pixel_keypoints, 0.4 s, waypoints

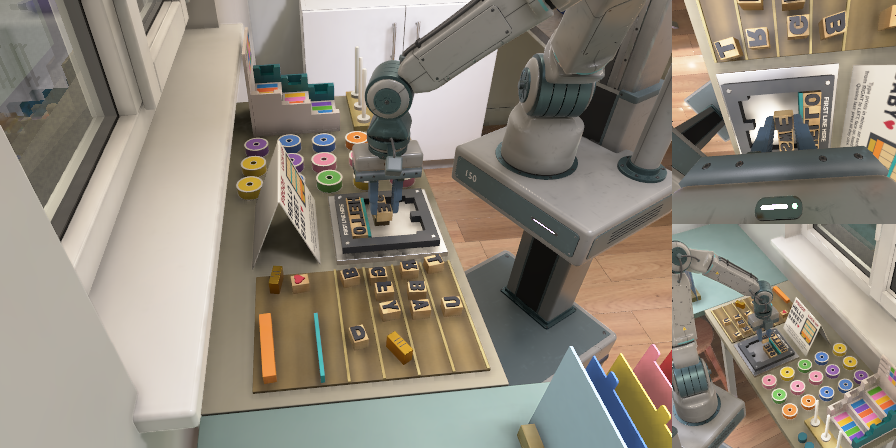R 87 -33 906, 2 76 65, -99 8 -7, 27. Base. Camera 633, -2 -76 -65

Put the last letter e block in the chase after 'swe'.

R549407523557488521536490521 B500500500
